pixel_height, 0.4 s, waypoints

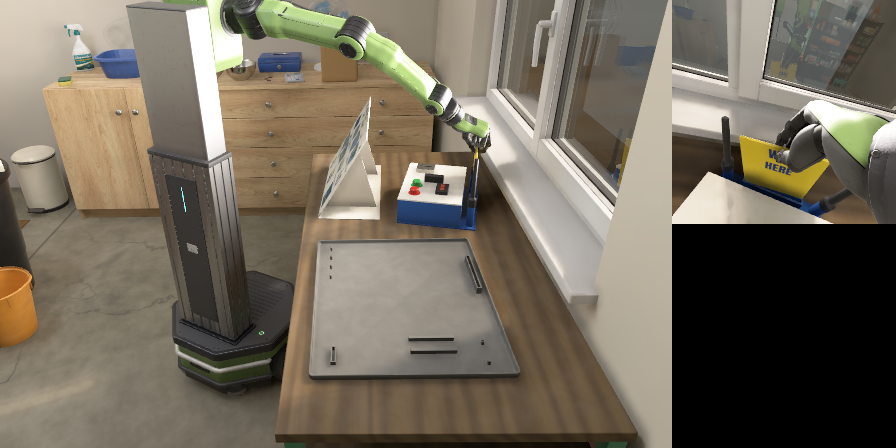R 414 627 1550, 18 94 27, 96 -11 -26, 0, tips 14 39 123, 24 52 125, 6 53 125, -10 43 56. Base. Camera 825, -1 49 87, 100 2 0

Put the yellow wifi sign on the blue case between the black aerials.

R475149196499500498500t505541475i494481490m498476484r500500500 B500500500
